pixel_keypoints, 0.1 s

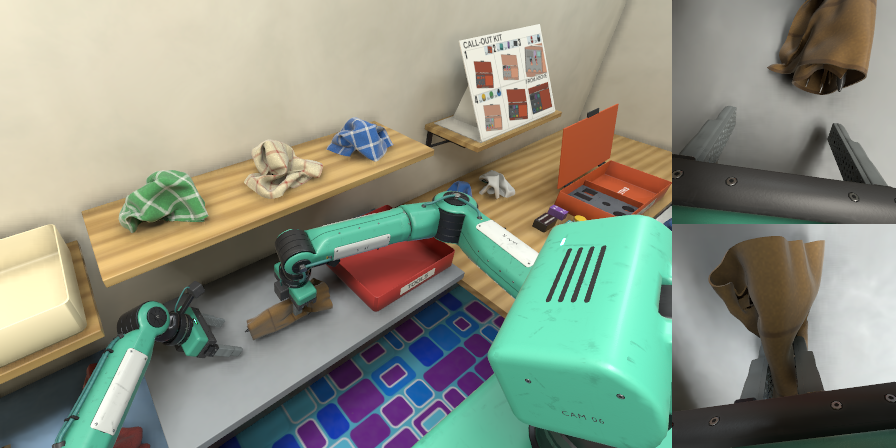R -101 199 903, -9 69 72, 57 63 -53, 19. L -256 263 870, 54 35 76, 60 48 -64, 90. Base. Camera 1605, -1 -79 -61

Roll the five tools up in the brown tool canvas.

R460576497455612495461627499 L347655500 B500500500
